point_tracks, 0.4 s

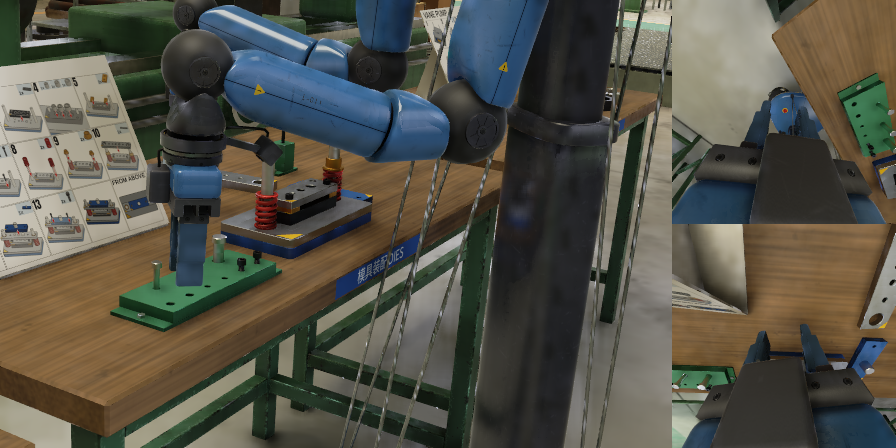R -245 -134 1710, -7 95 30, 27 -27 92, 45. L -166 48 1105, -10 95 29, -29 -31 90, 37. Base. Camera 529, 7 -95 -30
0: (193.5, 75.0, 1.674)
1: (183.9, 148.7, 1.680)
2: (199.3, 141.0, 1.740)
10: (191.2, 161.2, 1.069)
11: (181.0, 257.5, 1.130)
12: (189.2, 275.5, 1.079)
base: (0.000, 0.000, 0.000)

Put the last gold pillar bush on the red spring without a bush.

0: (193.2, 81.1, 1.677)
1: (183.7, 154.6, 1.683)
2: (199.1, 146.7, 1.744)
10: (190.8, 170.5, 1.072)
11: (180.7, 266.1, 1.133)
12: (188.8, 284.4, 1.082)
